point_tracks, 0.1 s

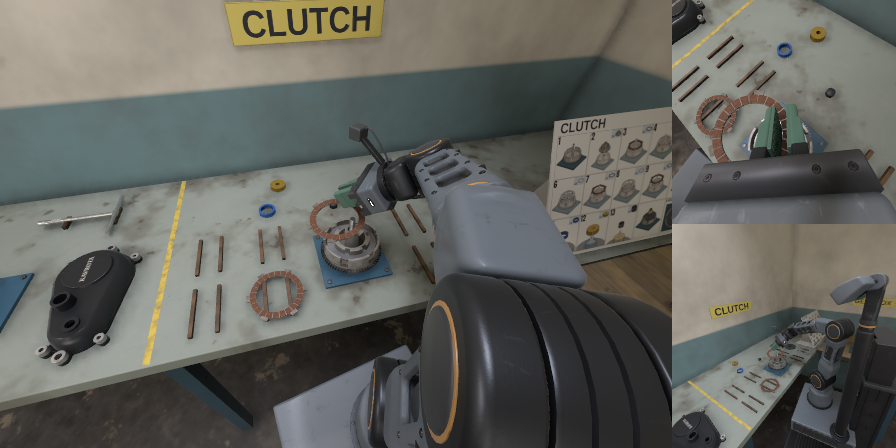R 20 -56 564, -70 15 70, 44 -69 58, 10. Base. Head -23 46. Camera 521, 0 -70 -72
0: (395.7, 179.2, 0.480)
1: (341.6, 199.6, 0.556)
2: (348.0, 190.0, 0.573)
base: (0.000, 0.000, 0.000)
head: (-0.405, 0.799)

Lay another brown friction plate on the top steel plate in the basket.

0: (407.2, 187.1, 0.496)
1: (355.6, 201.6, 0.580)
2: (360.0, 195.7, 0.591)
